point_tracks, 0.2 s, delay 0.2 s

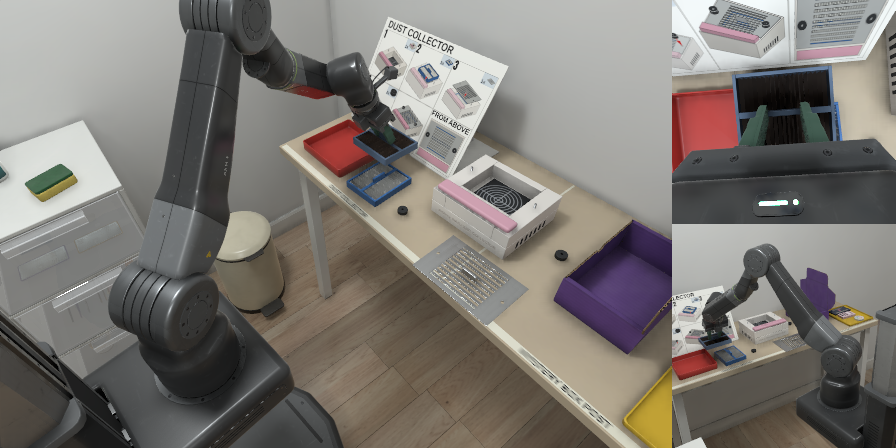R 123 -228 1125, 42 42 80, 59 55 -60, 39. Camera 765, -7 -69 -72
0: (366.1, 103.7, 1.029)
1: (375.8, 128.9, 1.143)
2: (390.9, 138.7, 1.108)

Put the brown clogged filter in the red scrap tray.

0: (352.4, 105.6, 1.060)
1: (367.7, 132.8, 1.163)
2: (372.6, 136.1, 1.151)
